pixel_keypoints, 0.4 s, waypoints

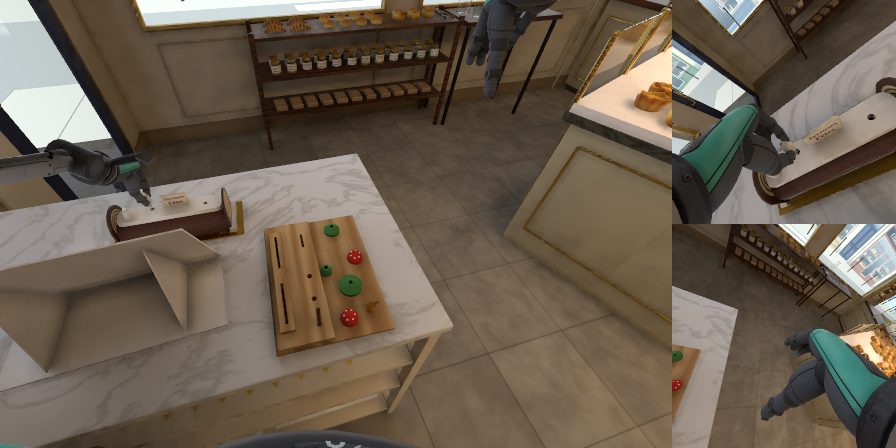R 222 -232 464, 0 67 74, 12 -73 67, 96, tips 15 -12 123, 21 106 124, 4 106 125, -13 107 122, -28 104 102. L -468 -65 750, 0 65 76, 25 73 -63, 4, tips 16 -33 124, 16 -60 125, 7 -45 63, -10 -43 56, -22 -41 51. Base. Camera 626, 0 -68 -74

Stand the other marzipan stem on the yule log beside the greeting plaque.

R678130500652297499637251500 L286404506310465509312458503t502488497i501511497m500500500r500500500l500500500 B500500500
